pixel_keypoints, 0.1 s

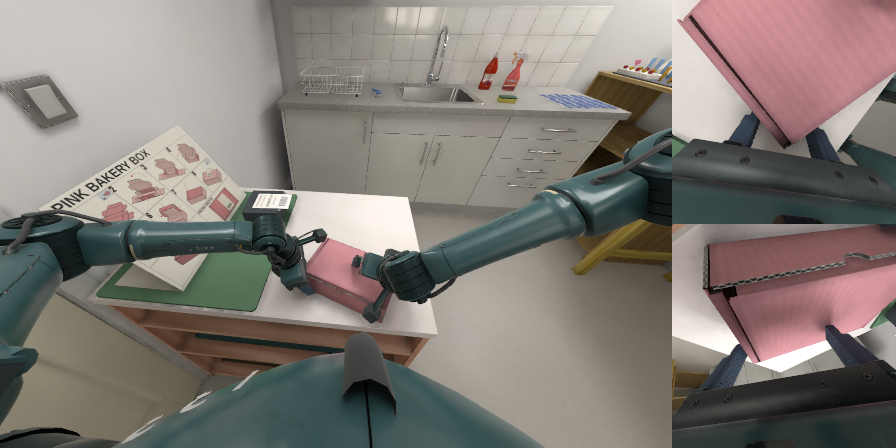R 104 114 546, -4 17 98, -94 -33 2, 110. L -75 144 587, 25 59 77, 22 74 -64, 58. Base. Head 6 43. Camera 534, 0 -73 -69

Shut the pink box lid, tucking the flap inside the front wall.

R554570504565580503515554503 L452549499 B500500500
